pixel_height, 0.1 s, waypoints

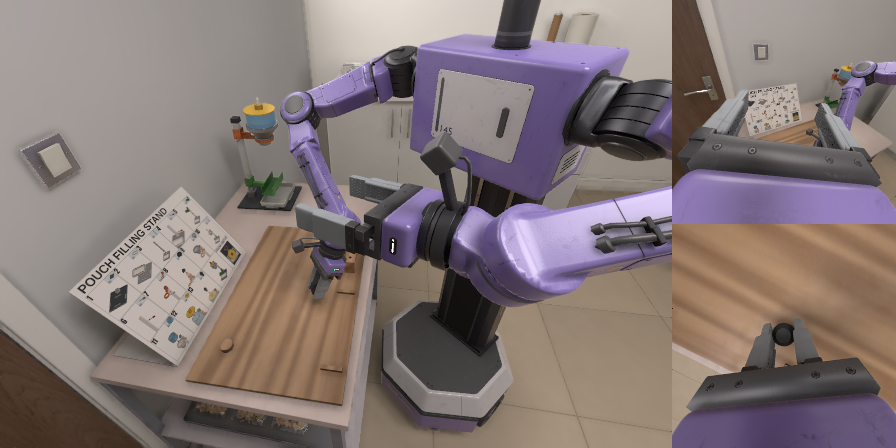R -95 663 564, -37 91 -18, -43 0 90, 28. L -16 222 329, -80 7 60, 60 14 79, 94. Base. Camera 710, -4 62 79, 100 6 0

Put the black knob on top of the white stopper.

R311270087501500500490 L334200488 B500500500
